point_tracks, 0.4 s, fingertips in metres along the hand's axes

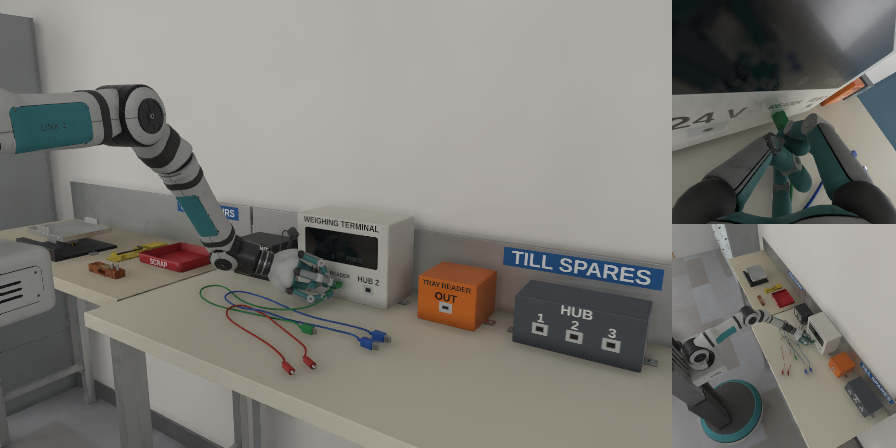R -13 141 1198, 93 31 18, 2 45 -89, 29, tips 0 30 94, -4 2 129, 10 12 141, -17 13 146, 16 6 112. Base. Camera 438, 0 -98 -21
0: (281.3, 267.6, 1.176)
1: (329.4, 276.9, 1.220)
2: (329.6, 288.4, 1.176)
3 thumb: (0.000, 0.030, 0.094)
4 index: (-0.004, 0.002, 0.129)
5 middle: (0.010, 0.012, 0.141)
6 ring: (-0.017, 0.013, 0.146)
7 little: (0.016, 0.006, 0.112)
base: (0.000, 0.000, 0.000)

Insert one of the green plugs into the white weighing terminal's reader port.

0: (281.5, 267.5, 1.175)
1: (329.6, 276.2, 1.221)
2: (329.9, 288.7, 1.173)
3 thumb: (0.000, 0.028, 0.101)
4 index: (-0.017, 0.006, 0.113)
5 middle: (0.013, 0.017, 0.144)
6 ring: (-0.014, 0.018, 0.146)
7 little: (0.019, 0.006, 0.110)
